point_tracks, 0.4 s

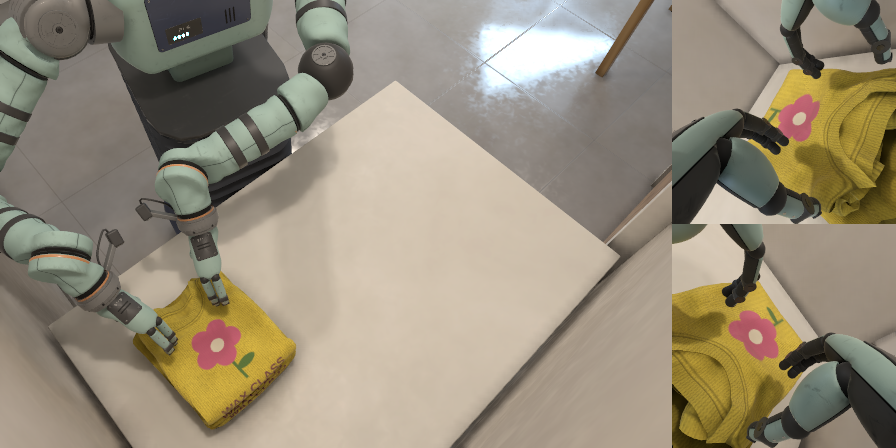R -298 176 882, 0 51 86, 82 49 -29, 60, tips 13 3 105, 18 76 105, 3 76 105. L -213 101 930, -1 52 85, -38 -79 48, 60, tips 13 -3 105, 18 -76 105, 3 -76 105. Base. Camera 996, 4 -49 -87
0: (129.3, 302.1, 0.779)
1: (135.7, 317.3, 0.894)
2: (171.2, 343.9, 0.870)
3: (0.013, 0.003, 0.105)
4: (0.018, 0.076, 0.105)
5: (0.003, 0.076, 0.105)
10: (197.8, 247.7, 0.828)
11: (205.8, 262.1, 0.949)
12: (218.5, 301.1, 0.911)
13: (0.013, -0.003, 0.105)
14: (0.018, -0.076, 0.105)
15: (0.003, -0.076, 0.105)
base: (0.000, 0.000, 0.000)

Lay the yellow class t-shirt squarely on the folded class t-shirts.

0: (135.6, 307.7, 0.783)
1: (139.6, 321.0, 0.898)
2: (175.9, 348.2, 0.876)
10: (201.0, 254.4, 0.830)
11: (207.7, 267.5, 0.951)
12: (221.3, 305.4, 0.915)
13: (0.013, -0.006, 0.105)
14: (0.018, -0.074, 0.105)
